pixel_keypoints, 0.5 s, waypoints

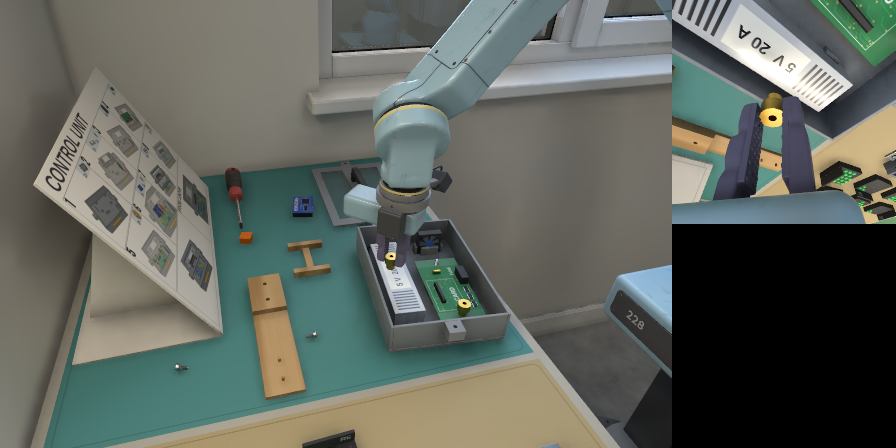R 85 45 651, -1 83 56, 87 29 -41, 15. Base. Camera 495, 1 -82 -57

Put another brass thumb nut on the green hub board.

R617415596600516581612522592 B500500500
